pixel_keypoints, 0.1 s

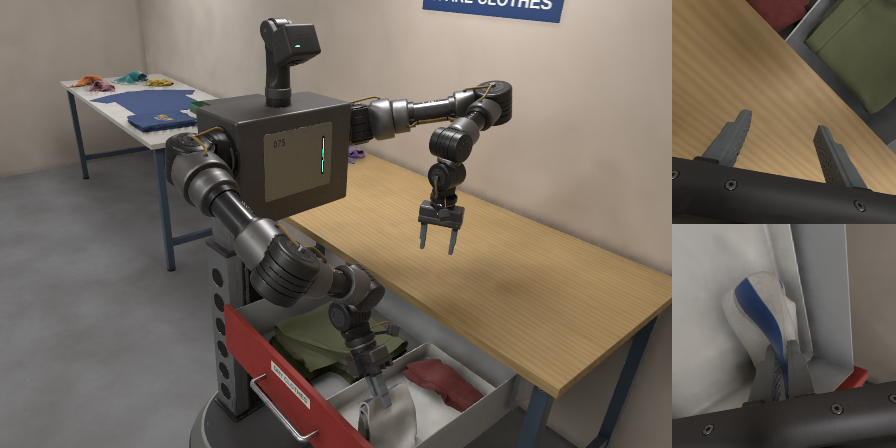R 104 391 1119, 35 93 -9, 51 -27 -82, 9. L 274 62 1382, -4 90 44, -93 -19 32, 66. Base. Camera 968, 4 -90 -44

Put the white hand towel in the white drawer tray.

R524687509540763507546764512 L605472500 B500500500
